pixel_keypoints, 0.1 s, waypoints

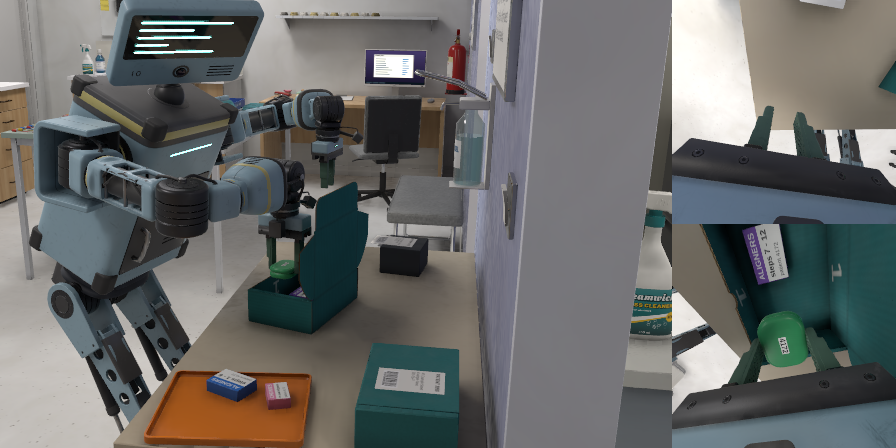R -114 94 1650, -1 96 27, 90 12 -41, 56. L -24 -117 2059, -2 96 28, -39 25 -88, 28. Base. Camera 672, 1 -96 -28

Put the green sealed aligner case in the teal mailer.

R450482505437555505463561506 L491374500487439500494434500 B501500500
